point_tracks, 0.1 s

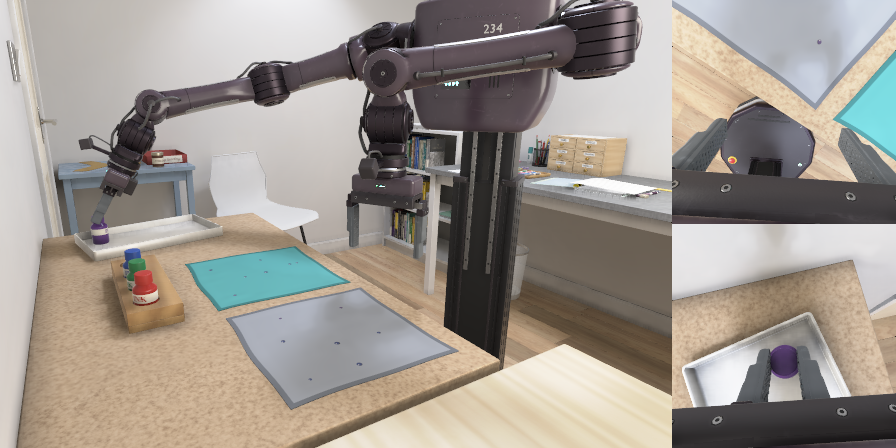R -554 -18 1060, -46 89 5, -38 -25 89, 24. L 85 36 786, 0 96 27, -86 -13 49, 110. Base. Camera 335, 0 -96 -27
0: (119.3, 169.4, 1.054)
1: (96.0, 217.7, 1.040)
2: (97.7, 213.2, 1.080)
10: (386.0, 174.7, 0.754)
11: (350.8, 238.0, 0.818)
12: (419.8, 249.8, 0.755)
base: (0.000, 0.000, 0.000)

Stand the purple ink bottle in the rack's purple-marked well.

0: (118.6, 158.8, 1.046)
1: (95.0, 206.8, 1.036)
2: (96.2, 203.6, 1.066)
10: (386.0, 174.8, 0.754)
11: (350.7, 238.1, 0.818)
12: (419.8, 249.9, 0.755)
